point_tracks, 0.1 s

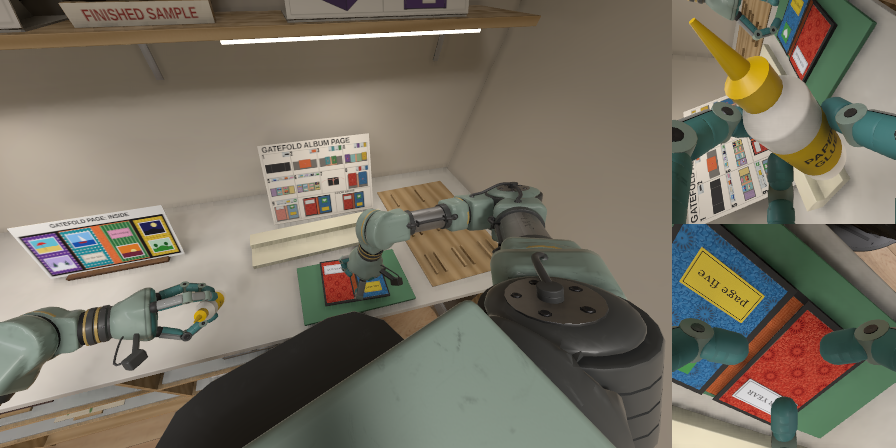R 66 170 655, -10 68 73, -93 20 -31, 48, tips 0 -32 133, 28 16 133, -28 16 132. L -269 162 478, 80 -5 59, 5 100 2, 35, tips 0 34 146, 18 -11 144, -17 -13 144. Base. Head -29 49. Camera 686, 0 -66 -75
0: (365.8, 258.0, 0.568)
1: (367.8, 278.0, 0.666)
2: (346.8, 284.4, 0.644)
3: (0.000, -0.032, 0.133)
4: (0.028, 0.016, 0.133)
5: (-0.028, 0.016, 0.132)
10: (133.7, 315.8, 0.406)
11: (209.7, 311.8, 0.478)
12: (208.1, 286.3, 0.477)
13: (0.000, 0.034, 0.146)
14: (0.018, -0.011, 0.144)
15: (-0.017, -0.013, 0.144)
base: (0.000, 0.000, 0.000)
head: (-0.498, 0.850)

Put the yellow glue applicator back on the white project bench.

0: (365.8, 258.0, 0.568)
1: (367.9, 277.9, 0.666)
2: (346.9, 284.4, 0.644)
4: (0.029, 0.016, 0.133)
10: (139.4, 316.9, 0.421)
11: (212.5, 310.2, 0.487)
12: (210.6, 291.7, 0.497)
13: (0.000, 0.004, 0.133)
14: (0.014, 0.005, 0.139)
15: (-0.010, 0.008, 0.136)
